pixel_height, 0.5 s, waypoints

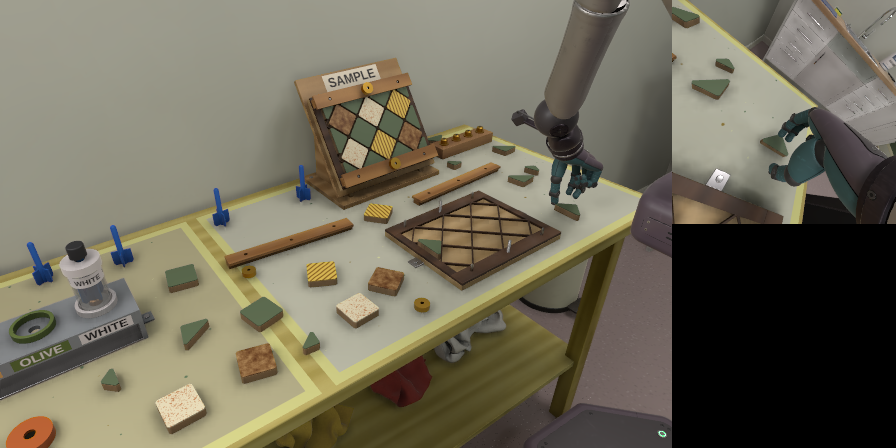R 477 555 965, -2 100 0, 85 2 53, 44, tips 15 17 125, 23 76 125, 6 76 126, -10 40 66, -21 39 59. Base. Camera 610, -2 53 84, 100 4 0

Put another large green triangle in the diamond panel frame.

R572199035500500500501t500500500i500500500m500500500r500500500l500500500
